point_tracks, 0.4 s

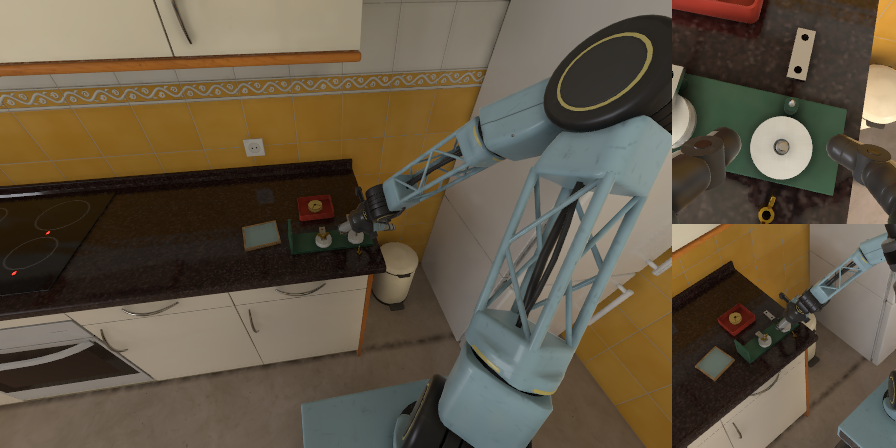R 76 15 983, -17 25 95, 95 -22 23, 66, tips 0 -46 176, 30 125 157, 0 44 178, -30 124 157. Camera 764, 0 -72 -70
0: (365.8, 218.0, 0.868)
1: (345.0, 229.9, 0.973)
2: (367.6, 224.4, 0.992)
3: (0.000, -0.046, 0.176)
4: (0.030, 0.125, 0.157)
5: (0.000, 0.044, 0.178)
6: (-0.030, 0.124, 0.157)

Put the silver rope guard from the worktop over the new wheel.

0: (365.7, 217.6, 0.867)
1: (344.7, 229.6, 0.971)
2: (367.8, 224.0, 0.991)
3: (0.000, -0.048, 0.177)
4: (0.030, 0.125, 0.156)
5: (0.000, 0.045, 0.179)
